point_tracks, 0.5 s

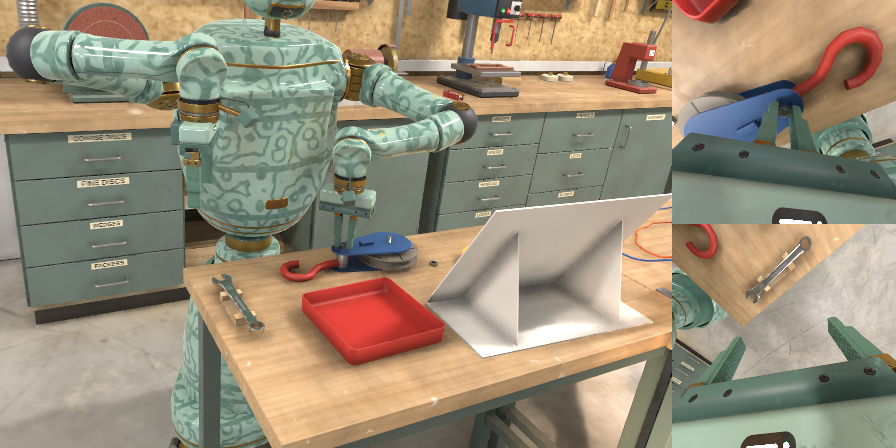R -231 -62 1047, -8 92 40, 3 40 -92, 110. L 17 39 1328, -8 92 39, -96 -17 21, 16. Base. Camera 622, 8 -91 -40
0: (198.9, 117.8, 1.000)
1: (206.0, 174.4, 1.107)
2: (192.8, 200.6, 0.987)
10: (347.7, 188.9, 1.280)
11: (334.8, 239.3, 1.331)
12: (350.9, 242.3, 1.324)
base: (0.000, 0.000, 0.000)

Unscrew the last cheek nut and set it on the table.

0: (198.8, 117.9, 1.000)
1: (206.0, 174.5, 1.107)
2: (192.8, 200.8, 0.987)
10: (347.6, 188.6, 1.281)
11: (339.4, 241.8, 1.320)
12: (345.4, 239.3, 1.335)
